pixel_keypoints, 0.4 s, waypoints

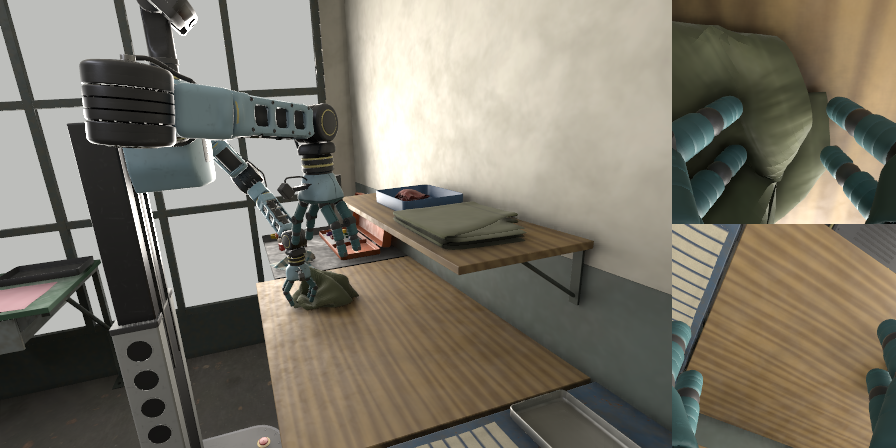R -23 34 695, 8 97 25, -72 -12 69, 112, tips 19 -66 131, 19 66 131, -19 66 131, -19 -66 131. L -124 263 1260, 8 96 25, -96 14 -24, 51, tips 18 34 131, 19 -34 131, -19 -34 131, -19 34 131. Base. Camera 589, -8 -96 -25

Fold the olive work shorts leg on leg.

R482433500t500500500i500500500m500500500r500500500 L461563501453614500475607502t500500500i500497500m500500499r500500500 B500500500
